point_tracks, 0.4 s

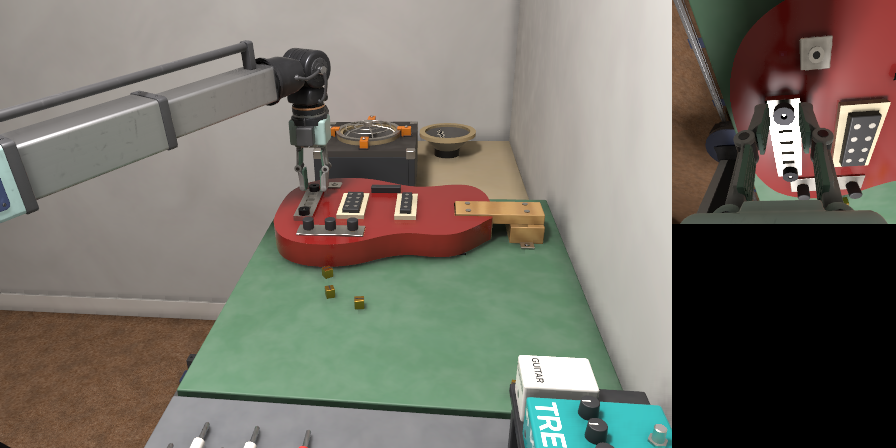R -44 -84 1198, 5 90 43, 98 4 -20, 29. Base. Camera 526, -5 -90 -44
0: (308.8, 123.5, 1.145)
1: (301.2, 180.9, 1.203)
2: (325.0, 181.6, 1.193)
base: (0.000, 0.000, 0.000)

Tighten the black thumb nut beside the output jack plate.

0: (308.7, 123.5, 1.145)
1: (304.2, 185.0, 1.182)
2: (321.6, 177.5, 1.213)
